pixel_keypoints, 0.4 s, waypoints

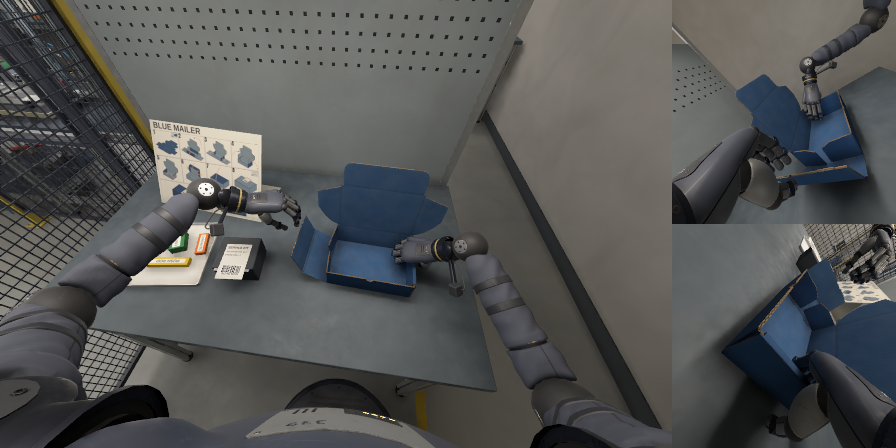R 233 121 750, 14 36 92, -97 -14 20, 51, tips 15 14 125, 21 80 126, 4 79 125, -13 79 121, -27 82 109. L -130 1 672, 38 52 77, -90 40 17, 20, tips 15 -29 124, 21 -64 125, 4 -64 126, -12 -65 122, -28 -67 109. Base. Head 4 51. Camera 679, 0 -63 -78

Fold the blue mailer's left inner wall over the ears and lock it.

R578548519584564514564560513t500500500i502489500m500500500r500500500l499500500 L429500613448531602460520602t500500500i499500500r500500500 B500500500
